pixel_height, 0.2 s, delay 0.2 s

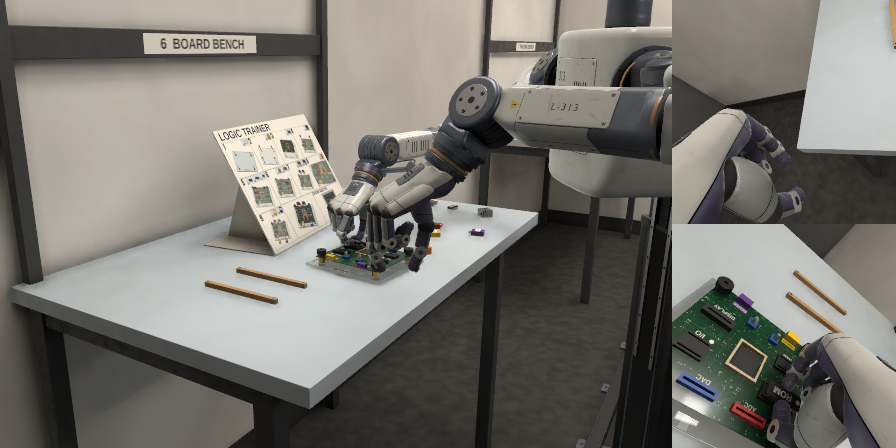R 33 406 1289, -4 100 -2, -63 -4 -78, 4, tips 17 33 106, 18 59 108, 6 45 63, -10 43 56, -22 42 51. L 80 270 784, 1 100 0, 100 -1 3, 16, tips 15 -25 124, 15 -68 126, 7 -44 74, -10 -41 66, -21 -39 60. Base. Camera 433, 0 27 96, 100 0 0

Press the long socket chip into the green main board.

R351247021500500501496t501504498i501494496m500500500r500500500l501500500 L396261163500500500499t501500500i500500500m500500499r500500500l500500500 B500500500
